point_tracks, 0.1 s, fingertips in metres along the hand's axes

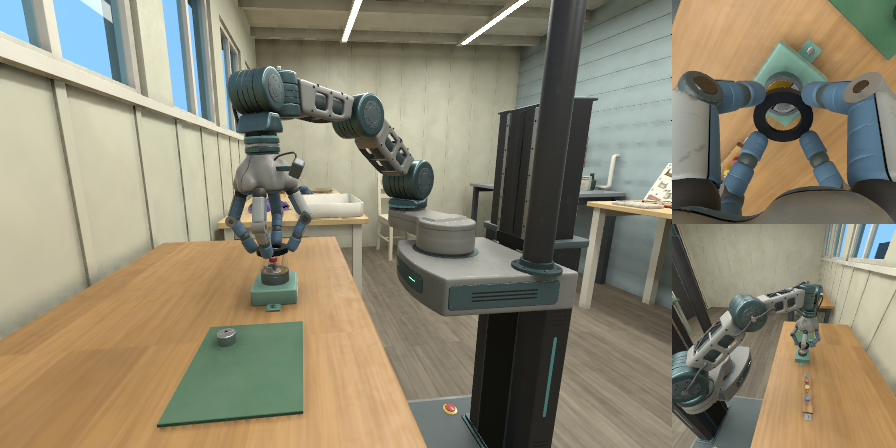R -118 35 568, 5 98 21, -100 4 4, 54, tips 0 -36 157, 35 0 157, 0 36 157, -37 0 157. Base. Camera 250, -1 -98 -20
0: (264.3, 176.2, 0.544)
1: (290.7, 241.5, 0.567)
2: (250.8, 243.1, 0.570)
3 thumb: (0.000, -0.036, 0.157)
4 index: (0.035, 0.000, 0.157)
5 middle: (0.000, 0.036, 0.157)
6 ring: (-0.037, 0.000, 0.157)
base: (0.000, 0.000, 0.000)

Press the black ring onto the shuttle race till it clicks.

0: (260.4, 189.6, 0.547)
1: (286.0, 253.0, 0.571)
2: (254.5, 255.7, 0.574)
3 thumb: (0.000, -0.034, 0.157)
4 index: (0.029, 0.000, 0.156)
5 middle: (0.000, 0.031, 0.156)
6 ring: (-0.033, 0.000, 0.155)
